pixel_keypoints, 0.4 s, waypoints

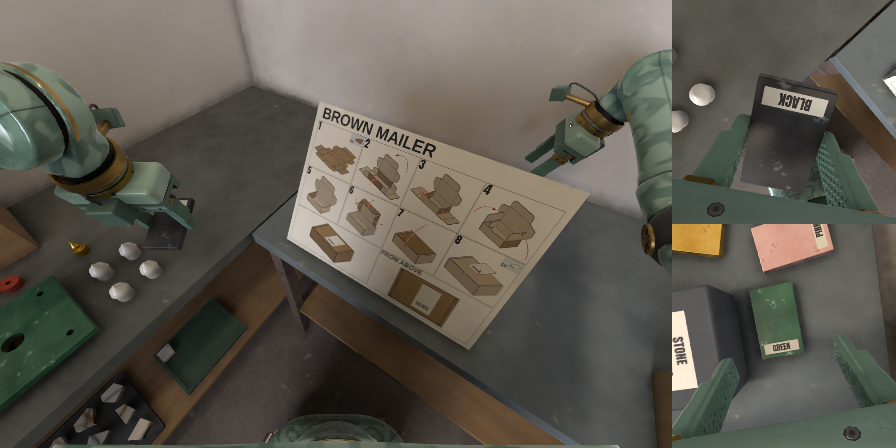R 450 -131 584, -28 46 84, 51 -67 54, 78. L -270 -5 407, 0 42 91, 100 0 0, 54. Base. Head 0 52. Camera 489, 0 -62 -78

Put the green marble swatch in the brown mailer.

R747363518687439518691404515 L279442532356503524317503524 B500500500 E496502
